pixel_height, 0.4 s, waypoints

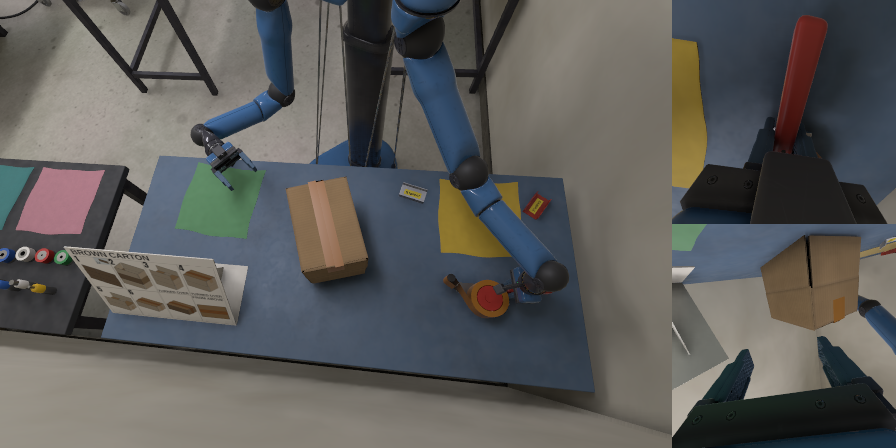R -358 909 501, 68 0 -73, 73 0 68, 86. L 470 1039 151, 0 100 -1, 0 -1 -100, 26. Base. Camera 1067, -6 94 34, 100 6 0

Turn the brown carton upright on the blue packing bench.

R240176158500500500500 L508290021500500501474 B500500500
